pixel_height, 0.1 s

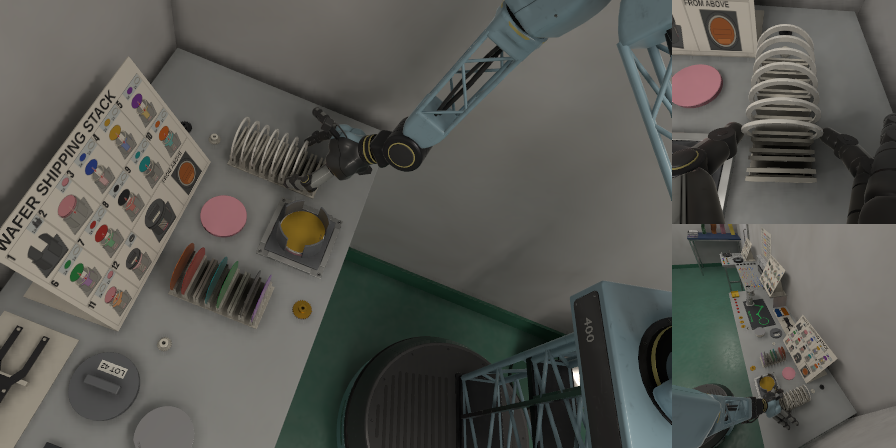R 104 945 621, -66 71 24, 34 -1 94, 96, tips 0 -63 176, 30 120 161, 0 56 178, -30 120 162. Camera 1008, 17 88 44, 98 -19 0

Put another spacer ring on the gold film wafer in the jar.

R303154084500500500485t500503500i500498501m500496500r500499500
